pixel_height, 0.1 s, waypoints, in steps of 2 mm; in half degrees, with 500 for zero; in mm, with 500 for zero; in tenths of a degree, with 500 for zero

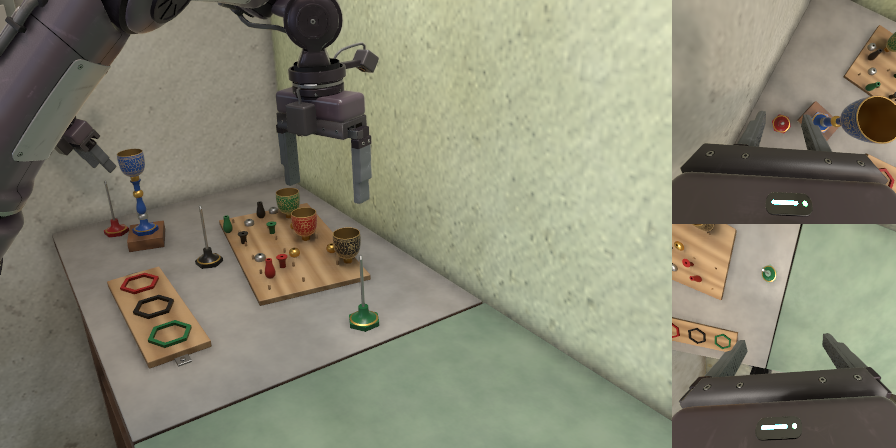R -33 295 774, 0 100 0, 76 0 -65, 110. L -538 420 1303, 32 86 41, 78 0 -62, 52. Base. Camera 1406, -3 42 91, 100 6 0

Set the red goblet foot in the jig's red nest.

R324182556500500500500 L107194456500499500500 B500500500
